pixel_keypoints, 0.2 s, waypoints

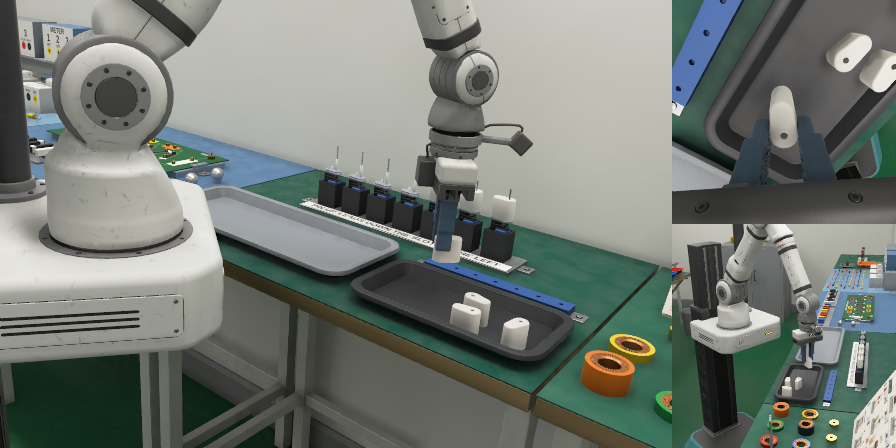R 148 20 922, -7 94 33, 1 33 -94, 21. Base. Camera 1212, 7 -94 -33

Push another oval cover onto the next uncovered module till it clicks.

R612350532596467526608478536 B500500500
